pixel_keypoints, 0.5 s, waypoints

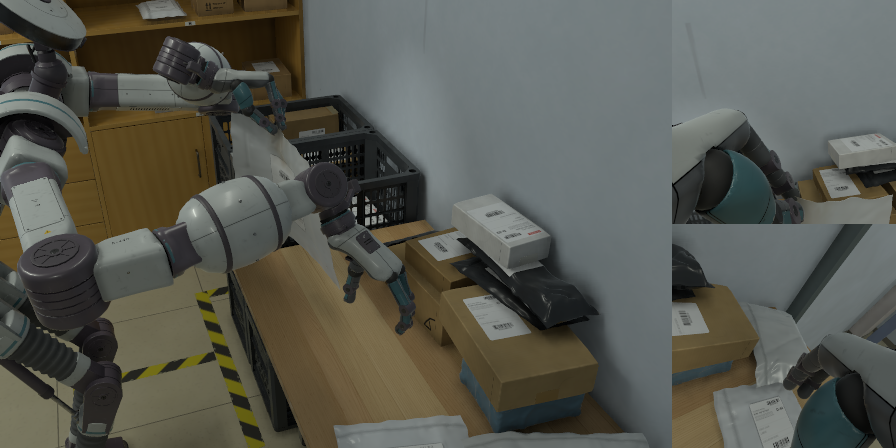R 76 155 1298, 1 86 51, 77 32 -55, 107, tips 21 -5 153, 29 121 155, 6 122 154. L -137 -223 1569, 48 86 19, -80 52 -30, 0, tips 28 -47 153, 31 -68 156, 6 -63 153. Camera 1823, -1 -86 -51

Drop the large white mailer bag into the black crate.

R541542500514605499567642501t500500500i500500500m500500500 L417227535441297533446292536t496475489i497525490m500506497
